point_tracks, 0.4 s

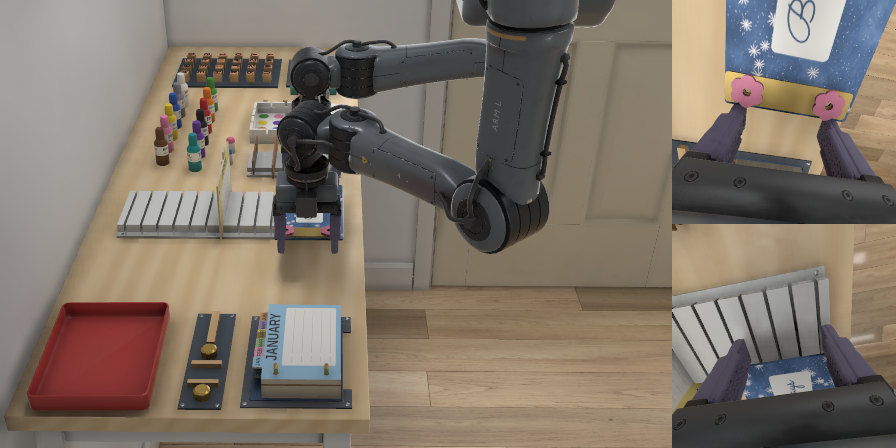R -44 -80 1615, -1 86 51, 100 1 0, 76. L -46 31 1443, 0 83 56, 100 0 0, 76. Base. Camera 872, 1 -84 -54
0: (310.4, 118.6, 1.554)
1: (284.7, 179.2, 1.615)
2: (337.1, 179.5, 1.615)
10: (306.0, 178.6, 1.376)
11: (336.4, 242.1, 1.443)
12: (277.7, 241.9, 1.443)
base: (0.000, 0.000, 0.000)

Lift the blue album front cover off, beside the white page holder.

0: (312.0, 105.3, 1.611)
1: (287.0, 164.3, 1.671)
2: (337.6, 164.8, 1.671)
10: (307.8, 159.4, 1.436)
11: (336.8, 220.7, 1.504)
12: (280.5, 220.5, 1.503)
